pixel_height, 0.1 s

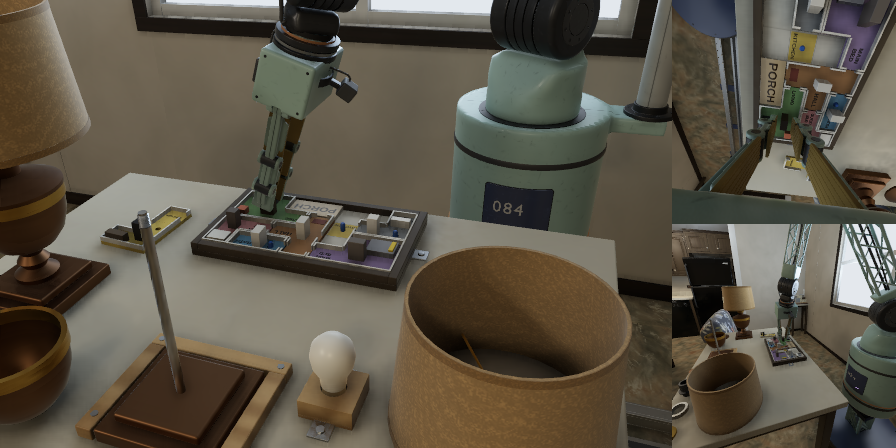R -119 432 870, -29 95 10, -34 0 -94, 28. Camera 492, -2 50 87, 100 3 0

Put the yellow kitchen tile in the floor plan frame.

R268179076499501500500
